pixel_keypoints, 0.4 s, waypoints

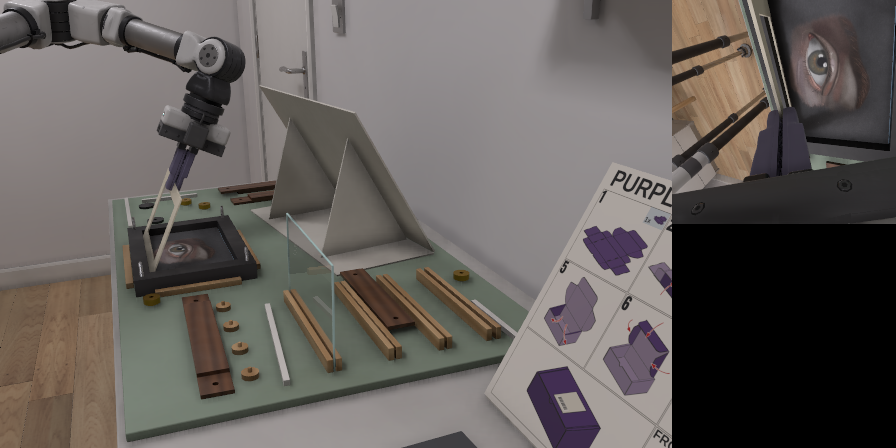R -278 -69 1184, -38 91 16, 87 30 40, 1. Base. Camera 456, -4 -95 -32

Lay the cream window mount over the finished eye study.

R363341500321429493355446507 B500500500
